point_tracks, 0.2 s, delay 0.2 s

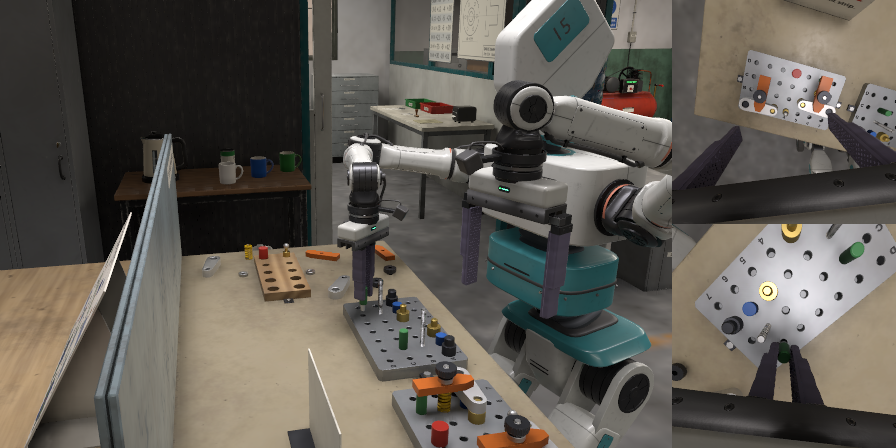R 60 150 1334, 1 95 30, -60 24 -76, 17. L 242 94 860, 0 95 30, -59 -24 77, 128. Base. Camera 1476, 0 -95 -30
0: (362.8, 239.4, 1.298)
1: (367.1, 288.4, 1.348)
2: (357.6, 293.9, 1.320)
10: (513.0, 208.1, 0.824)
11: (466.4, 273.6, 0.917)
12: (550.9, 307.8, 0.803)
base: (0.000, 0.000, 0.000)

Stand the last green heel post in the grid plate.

0: (362.9, 246.5, 1.303)
1: (364.9, 296.4, 1.346)
2: (359.7, 299.4, 1.331)
10: (513.1, 208.1, 0.824)
11: (466.4, 273.6, 0.917)
12: (551.0, 307.8, 0.803)
